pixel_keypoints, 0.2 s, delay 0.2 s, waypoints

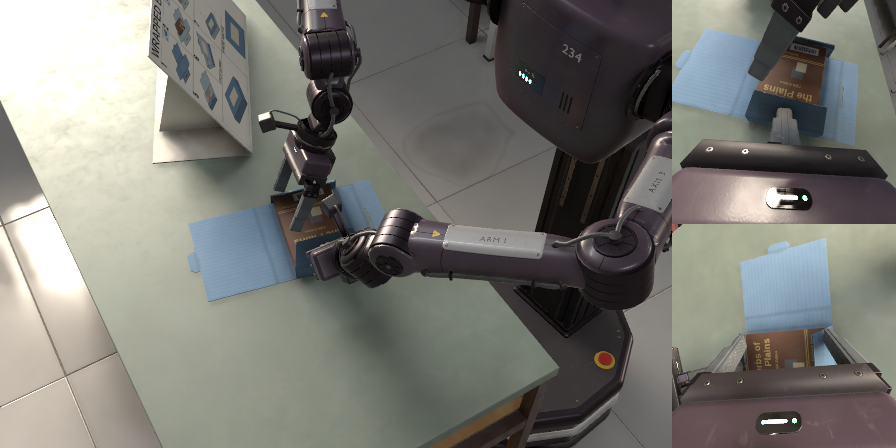R -82 -35 1476, -34 80 49, -28 -59 76, 110. L -13 44 1441, -30 -4 95, 89 -36 26, 0. Base. Camera 1213, -2 -62 -79

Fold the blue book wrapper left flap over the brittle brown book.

R472413494464532512446454502 L512544507496533507484540506 B500500500
